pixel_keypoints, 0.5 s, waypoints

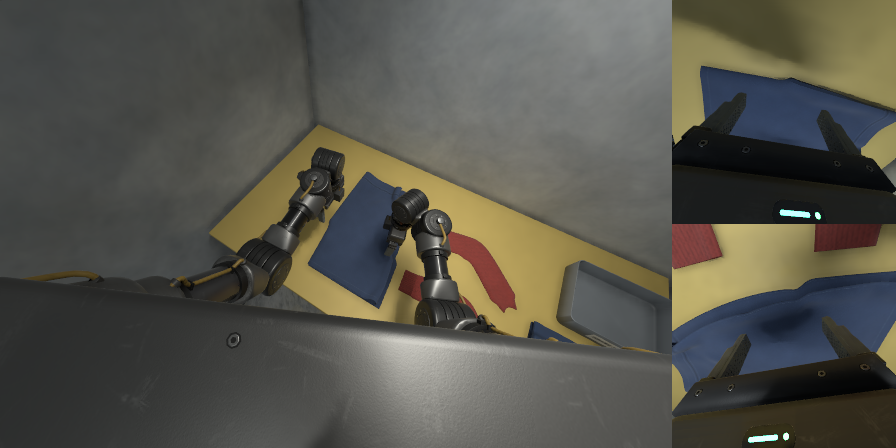R 190 50 825, -3 47 88, -31 83 -46, 100. L -20 -58 824, 0 49 87, 49 -76 43, 100. Base. Camera 1623, 0 -49 -87

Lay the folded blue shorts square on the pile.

R550489509545493508539539507 L490440501500455501482493500 B500500462
